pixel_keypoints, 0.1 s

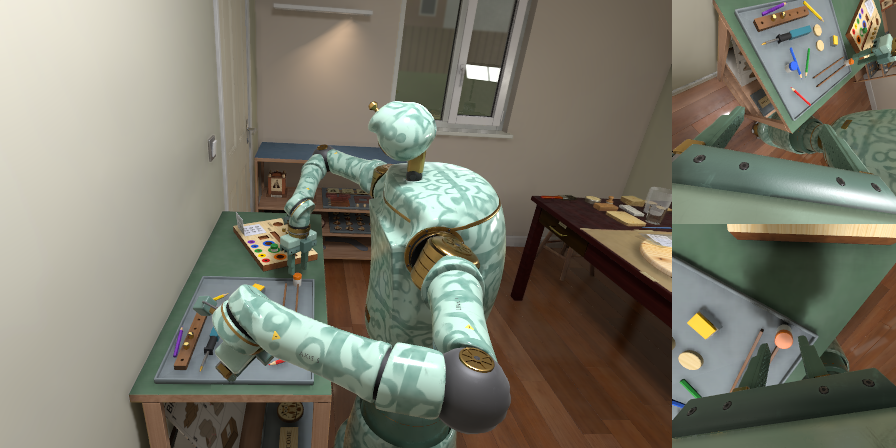R -122 140 1284, -7 91 41, 71 -24 66, 40. L -146 226 727, -13 47 87, 65 -63 43, 105. Base. Camera 735, 6 -91 -41

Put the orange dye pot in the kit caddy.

R462516502 L415662500 B500500500
